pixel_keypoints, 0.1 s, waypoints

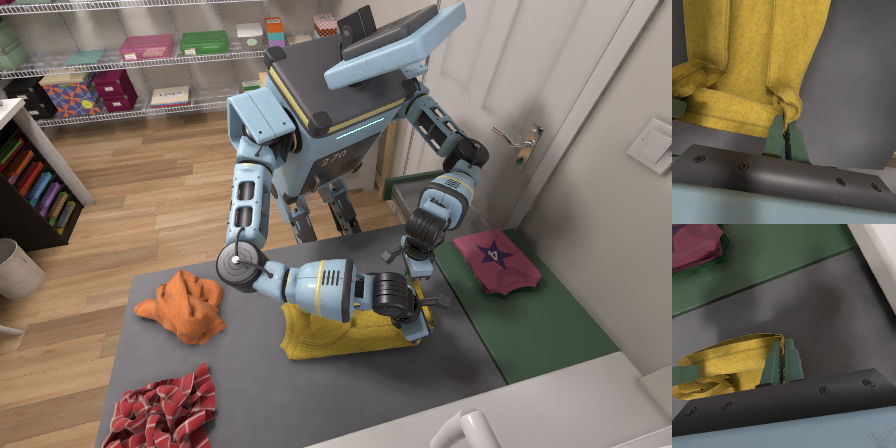R 219 252 756, 54 53 65, 12 72 -69, 5. L 197 150 851, -2 69 72, -12 -72 68, 6. Base. Camera 1553, 0 -69 -73

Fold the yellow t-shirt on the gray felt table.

R570626500588647497590658504 L581539500570576497572584503 B494490500
